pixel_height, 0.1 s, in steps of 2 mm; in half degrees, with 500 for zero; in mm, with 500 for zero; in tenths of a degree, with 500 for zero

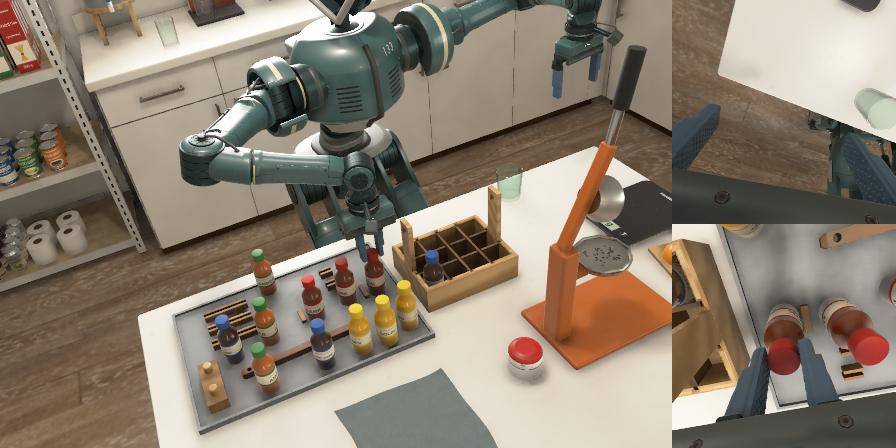R -54 849 991, 0 100 0, -93 0 -36, 26. L 479 721 1380, 0 100 0, -86 0 -51, 110. Base. Camera 1720, -9 61 79, 99 15 0

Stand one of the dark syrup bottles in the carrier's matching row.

R370249439500500500474 L574083499 B500500500
